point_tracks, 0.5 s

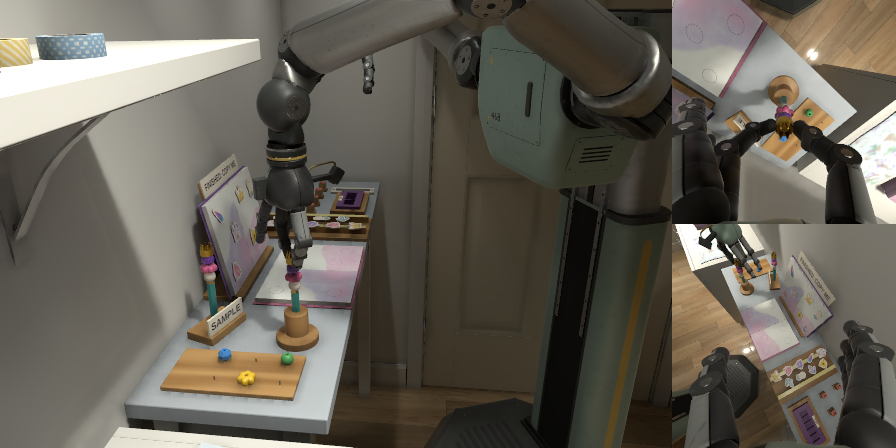R 3 -304 1162, -40 89 -22, -85 -27 45, 126, tips 0 -75 145, 23 74 147, 0 74 147, -23 74 147. L -69 48 862, 3 93 36, 45 31 -84, 16, tips 0 18 144, 23 -89 139, 0 -16 146, -23 -88 140. Camera 519, -2 -93 -37
0: (358.7, 34.7, 1.189)
1: (366.6, 85.8, 1.129)
2: (308.1, 75.2, 1.195)
3: (0.000, -0.075, 0.145)
4: (0.023, 0.074, 0.147)
5: (0.000, 0.074, 0.147)
6: (-0.023, 0.074, 0.147)
10: (287.1, 180.2, 0.819)
11: (296.0, 257.4, 0.847)
12: (287.1, 249.1, 0.877)
13: (0.000, 0.018, 0.144)
14: (0.023, -0.089, 0.139)
15: (0.000, -0.016, 0.146)
16: (-0.023, -0.088, 0.140)

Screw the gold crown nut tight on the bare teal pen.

0: (358.8, 34.6, 1.189)
1: (366.7, 85.8, 1.130)
2: (308.2, 75.1, 1.195)
10: (286.4, 180.5, 0.819)
11: (286.4, 255.9, 0.854)
12: (295.2, 251.2, 0.870)
13: (0.000, 0.011, 0.142)
14: (0.023, -0.084, 0.143)
15: (0.000, -0.004, 0.142)
16: (-0.023, -0.080, 0.144)
